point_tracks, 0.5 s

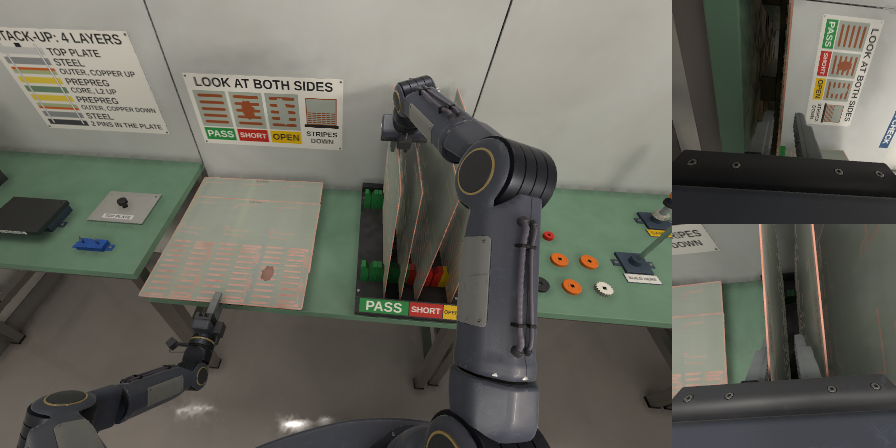R 169 -205 872, 5 22 97, 100 7 -7, 24. L -354 227 990, 9 -73 67, 0 -68 -74, 22. Base. Head -14 47. Camera 925, 0 -68 -73
0: (405.7, 122.5, 0.755)
1: (390.2, 145.5, 0.873)
2: (406.7, 146.4, 0.870)
10: (203.6, 336.2, 0.909)
11: (216.1, 294.3, 0.974)
12: (219.8, 301.4, 1.005)
base: (0.000, 0.000, 0.000)
head: (-0.242, 0.819)

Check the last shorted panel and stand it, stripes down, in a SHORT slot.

0: (413.3, 99.9, 0.681)
1: (393.6, 128.6, 0.799)
2: (411.5, 129.9, 0.797)
10: (210.9, 317.9, 0.946)
11: (223.3, 280.8, 1.020)
12: (224.9, 284.3, 1.035)
head: (-0.241, 0.818)
